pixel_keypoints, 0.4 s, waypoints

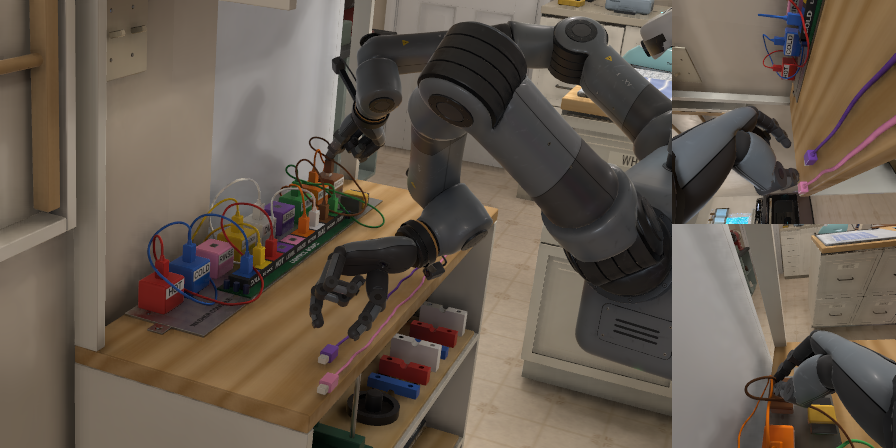R -1 -131 1860, -65 59 48, 57 -4 82, 0, tips 17 38 124, 24 52 124, 6 44 69, -13 41 61. L 2 125 1284, -33 82 -46, 93 35 -5, 18, tips 17 -22 123, 26 -70 125, 6 -44 75, -13 -40 67. Base. Camera 607, 8 -94 -34

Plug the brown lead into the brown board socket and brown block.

R538343503493405503499405503t501502499i500499500m500500501r500499502 L530527500512650500488636500t500500500i501500500m500500499r500500500 B500500500
